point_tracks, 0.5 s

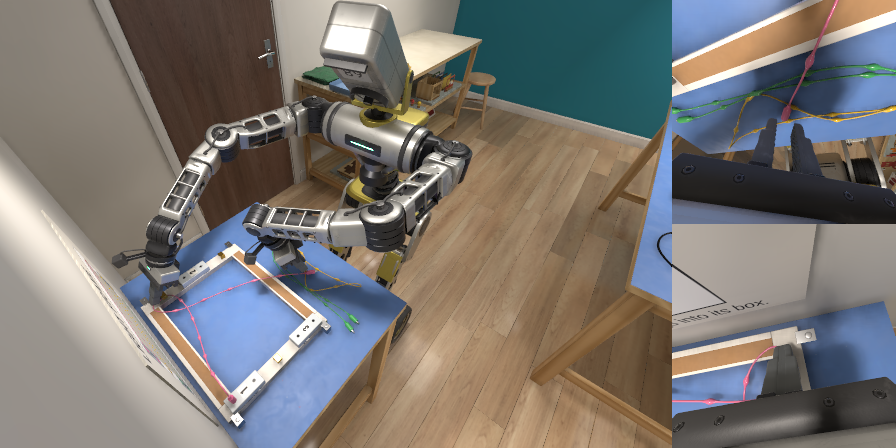R -479 199 804, -32 88 35, -76 -46 46, 0. L -96 111 854, 39 57 72, -28 -67 69, 19. Base. Camera 741, -1 -71 -71
0: (158.9, 260.5, 0.762)
1: (155.3, 300.7, 0.800)
2: (151.7, 296.3, 0.809)
10: (278.3, 239.7, 0.768)
11: (299.3, 257.3, 0.868)
12: (302.2, 267.9, 0.841)
base: (0.000, 0.000, 0.000)

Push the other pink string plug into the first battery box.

0: (158.9, 260.5, 0.762)
1: (155.4, 300.7, 0.800)
2: (151.7, 296.3, 0.809)
10: (279.4, 240.1, 0.775)
11: (300.7, 257.1, 0.875)
12: (303.6, 267.7, 0.848)
